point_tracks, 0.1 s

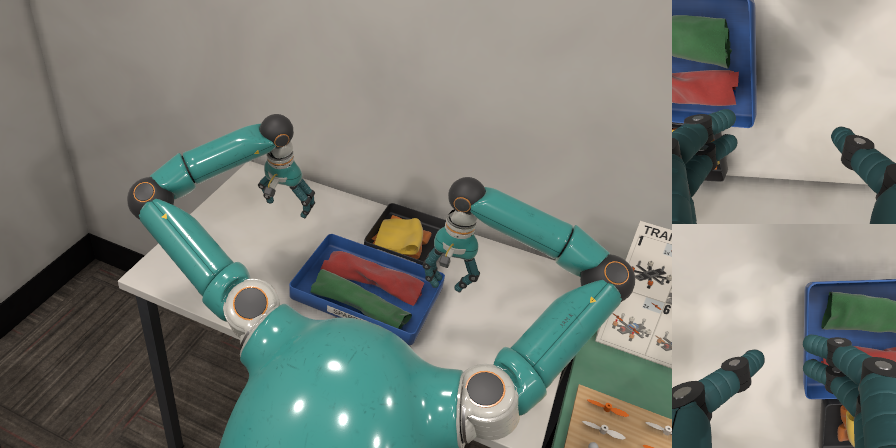R 243 126 1401, -5 77 63, -91 -30 30, 32, tips 0 -25 145, 12 24 147, -12 24 147. L -116 -48 1555, 4 64 77, -91 -29 29, 79, tips 0 49 146, 12 -47 147, -12 -47 147. Base. Camera 1163, 5 -77 -64
0: (456.2, 239.1, 1.325)
1: (458.3, 284.8, 1.394)
2: (435.6, 277.0, 1.409)
3: (0.000, -0.025, 0.145)
4: (0.012, 0.024, 0.147)
5: (-0.012, 0.024, 0.147)
10: (281.5, 167.8, 1.463)
11: (268.6, 197.3, 1.569)
12: (305.3, 208.7, 1.541)
13: (0.000, 0.049, 0.146)
14: (0.012, -0.047, 0.147)
15: (-0.012, -0.047, 0.147)
base: (0.000, 0.000, 0.000)

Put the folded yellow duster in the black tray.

done
